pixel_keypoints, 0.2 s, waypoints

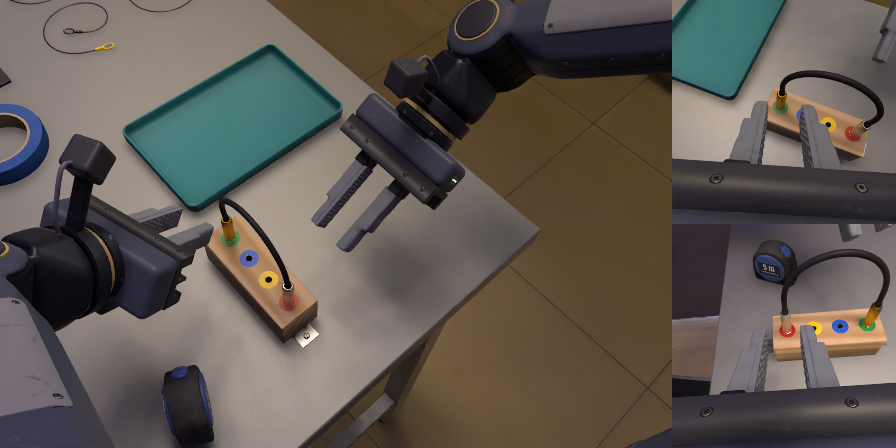R 2 3 600, -64 75 17, -67 -65 36, 26. L -140 3 573, 36 -21 91, 86 46 -23, 26. Camera 1499, 4 -51 -86

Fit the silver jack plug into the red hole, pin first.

done
